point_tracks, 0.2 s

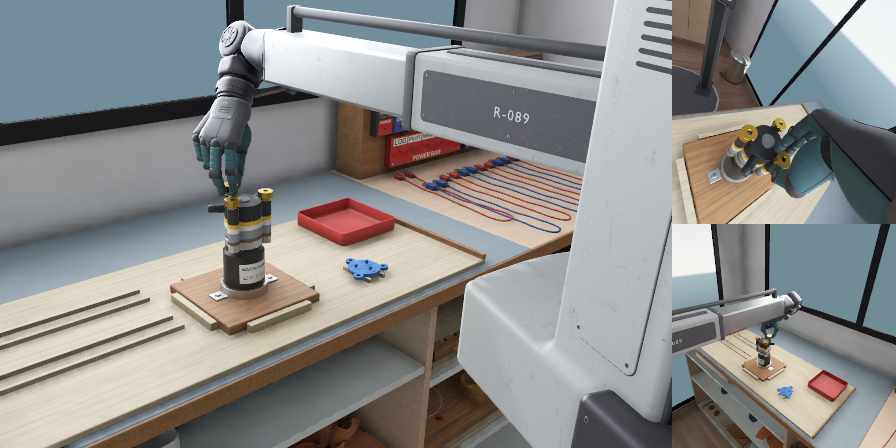R -168 -64 1122, -3 92 38, -26 36 -90, 16, tips 16 32 121, 24 62 122, 6 64 123, -8 29 64, -17 31 56. Base. Camera 572, 3 -92 -38
0: (228.6, 109.9, 1.076)
1: (235.2, 179.9, 1.138)
2: (226.3, 186.9, 1.105)
3: (0.016, 0.032, 0.121)
4: (0.024, 0.062, 0.122)
5: (0.006, 0.064, 0.123)
6: (-0.008, 0.029, 0.064)
7: (-0.017, 0.031, 0.056)
base: (0.000, 0.000, 0.000)

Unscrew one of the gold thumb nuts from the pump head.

0: (228.4, 110.0, 1.076)
1: (237.9, 180.1, 1.138)
2: (224.2, 186.7, 1.107)
3: (0.016, 0.031, 0.121)
4: (0.023, 0.063, 0.122)
5: (0.006, 0.065, 0.123)
6: (-0.008, 0.028, 0.064)
7: (-0.017, 0.031, 0.057)
